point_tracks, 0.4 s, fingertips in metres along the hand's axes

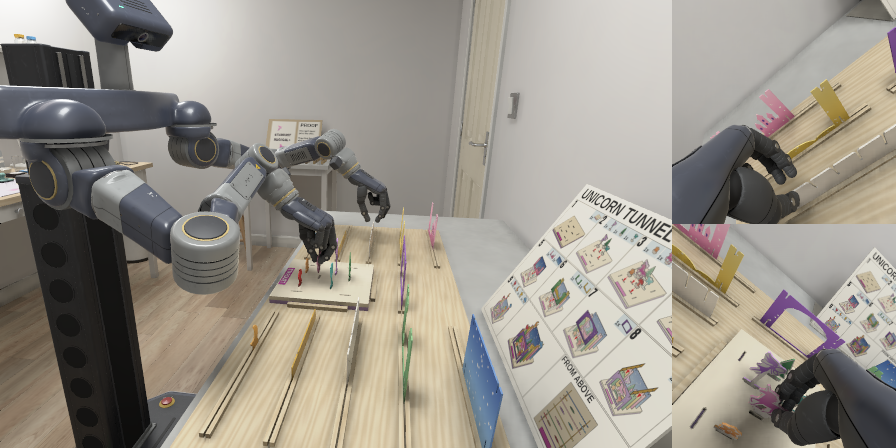R -38 71 873, 5 96 28, 99 -1 -15, 0, tips 14 40 124, 23 53 125, 6 53 125, -10 43 56, -22 42 51. L 105 -19 1131, 5 96 29, -99 1 15, 13, tips 14 -33 125, 24 -60 125, 7 -61 126, -10 -40 66, -21 -39 60. Base. Camera 1197, 1 -96 -29
0: (314.0, 202.1, 0.839)
1: (313.1, 255.4, 0.874)
2: (322.0, 255.5, 0.871)
3 thumb: (0.014, 0.040, 0.124)
4 index: (0.023, 0.053, 0.125)
5 middle: (0.006, 0.053, 0.125)
6 ring: (-0.010, 0.043, 0.056)
7 little: (-0.022, 0.042, 0.051)
10: (370.9, 174.2, 1.097)
11: (366.0, 216.2, 1.134)
12: (377.7, 216.1, 1.129)
13 thumb: (0.014, -0.033, 0.125)
14 index: (0.024, -0.060, 0.125)
15 middle: (0.007, -0.061, 0.126)
16 ring: (-0.010, -0.040, 0.066)
17 little: (-0.021, -0.039, 0.060)
base: (0.000, 0.000, 0.000)

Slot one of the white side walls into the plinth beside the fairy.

0: (313.6, 202.6, 0.837)
1: (312.8, 255.9, 0.873)
2: (321.7, 255.9, 0.870)
3 thumb: (0.016, 0.051, 0.120)
4 index: (0.022, 0.047, 0.123)
5 middle: (0.006, 0.049, 0.123)
7 little: (-0.021, 0.041, 0.051)
10: (371.0, 174.2, 1.096)
11: (366.2, 216.2, 1.132)
12: (377.8, 216.1, 1.128)
15 middle: (0.006, -0.061, 0.126)
